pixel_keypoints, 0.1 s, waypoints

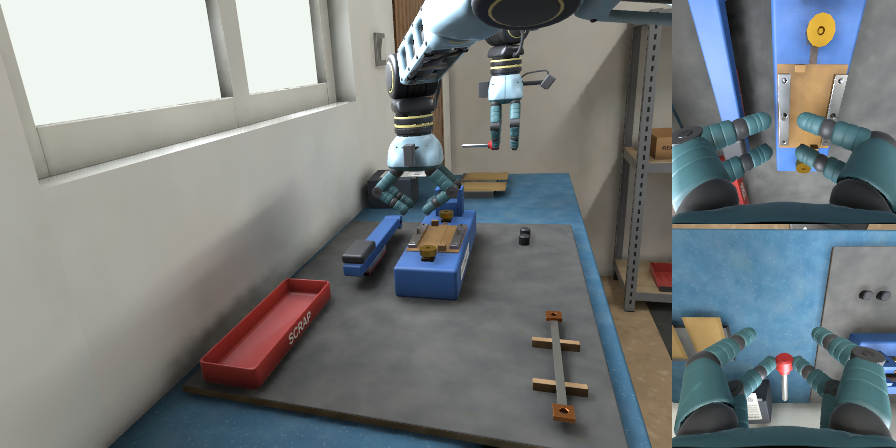R 355 -175 1006, 10 95 30, -35 31 -88, 57, tips 19 -37 131, 19 37 131, -19 16 131, -19 -16 131. L 134 -13 784, 10 95 30, 93 2 -37, 21, tips 19 19 109, 19 -19 109, -19 -19 109, -19 19 109. Base. Camera 336, -10 -95 -30

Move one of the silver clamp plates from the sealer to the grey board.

R667286500668370502666379497t500500500i500499500m500483493r500516494 L578401510595509508568508511t500500500i500499500m500500499r500501500 B500500500
